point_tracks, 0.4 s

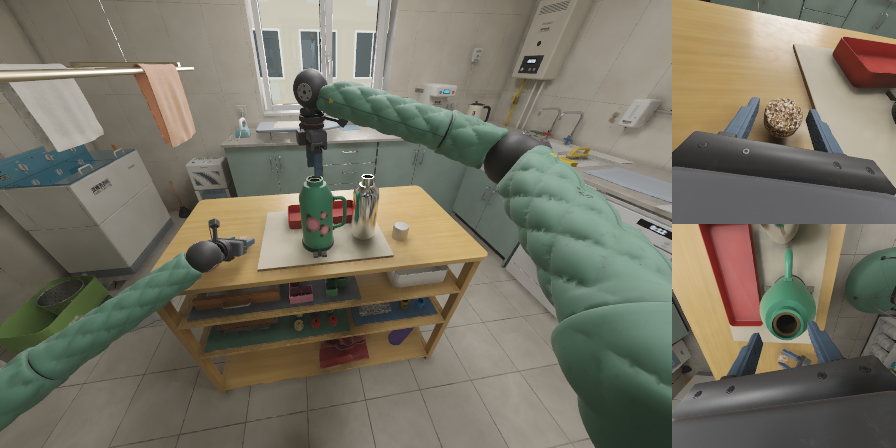R -67 -173 690, -2 78 62, 37 59 -72, 64. L -349 62 831, 9 -14 99, 99 6 -8, 66. Base. Head -8 35. Camera 571, 0 -81 -58
0: (311.5, 125.9, 0.615)
1: (309.2, 161.6, 0.720)
2: (317.5, 172.6, 0.660)
10: (221.9, 247.8, 0.712)
11: (252.2, 240.4, 0.827)
12: (229.9, 238.8, 0.834)
base: (0.000, 0.000, 0.000)
head: (-0.139, 0.610)

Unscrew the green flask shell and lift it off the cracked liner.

0: (311.5, 135.6, 0.634)
1: (312.9, 169.9, 0.739)
2: (314.6, 180.9, 0.672)
10: (221.9, 247.8, 0.712)
11: (252.2, 240.4, 0.827)
12: (229.9, 238.9, 0.834)
